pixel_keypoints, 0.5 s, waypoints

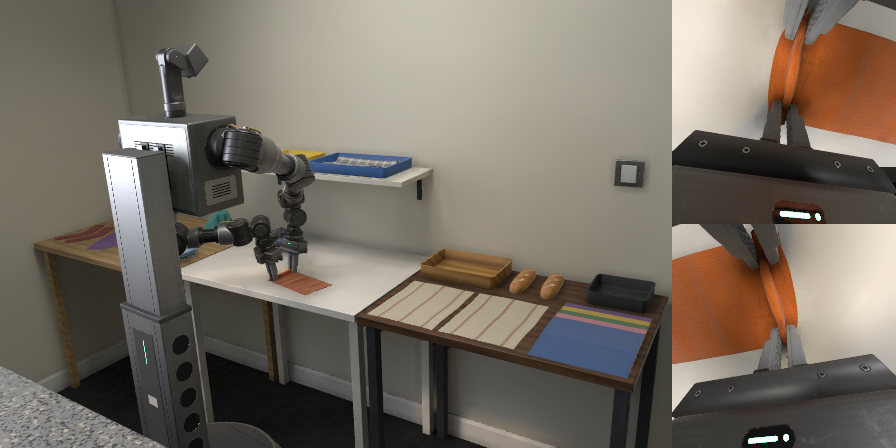R -168 175 2343, -6 98 18, -69 -17 70, 10. L -234 198 2281, 18 90 40, 69 17 -70, 9. Base. Camera 1645, -6 -96 -29

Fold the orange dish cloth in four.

R456505495456551496453550493 L429519495438562497435560493 B500500500
